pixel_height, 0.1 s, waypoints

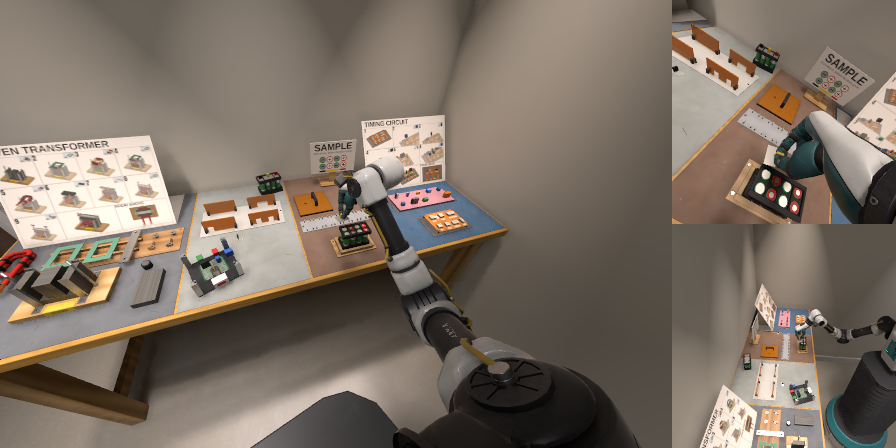R 39 451 547, -17 98 -6, -38 -1 93, 0, tips 15 38 124, 17 52 125, 7 45 63, -10 42 56, -22 42 51. Base. Head -30 38. Camera 566, 3 67 74, 100 -4 0

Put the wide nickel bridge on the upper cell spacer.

R355217115504517502500t501512496i502489496m500499501r500500500l501499501 B500500500 E505499
